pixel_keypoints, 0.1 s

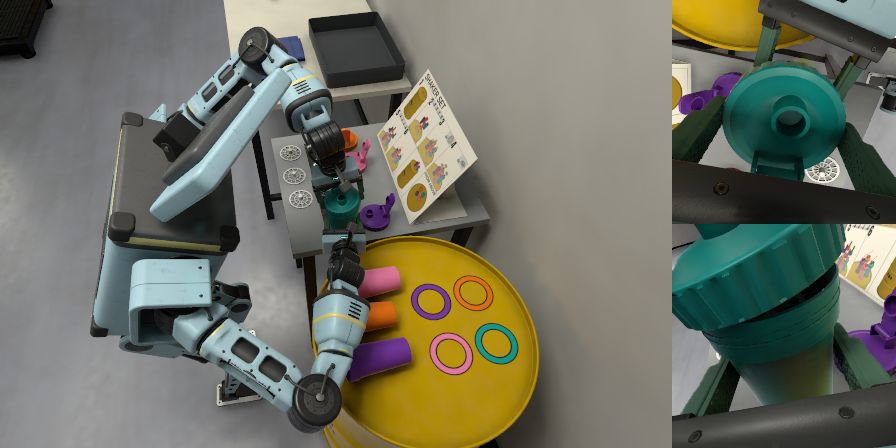R 19 -17 1183, -2 -66 75, 100 -2 2, 74. L 15 -66 1119, 18 59 79, -97 23 5, 95. Base. Camera 1078, 1 -60 -80

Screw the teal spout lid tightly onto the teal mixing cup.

R507534500491490500520489500 L499414501487469500526455503
